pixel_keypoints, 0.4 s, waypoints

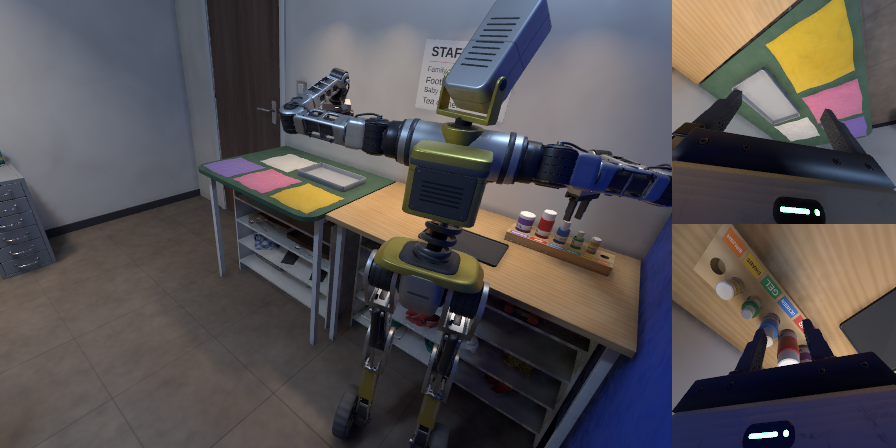R 841 -26 1199, -6 88 47, -92 13 -37, 51. L -7 -392 1394, -9 69 72, -99 -2 -10, 110. Base. Camera 1451, 6 -88 -47

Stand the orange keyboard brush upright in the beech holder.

R701433521697479520683482520 L500316500 B500500500
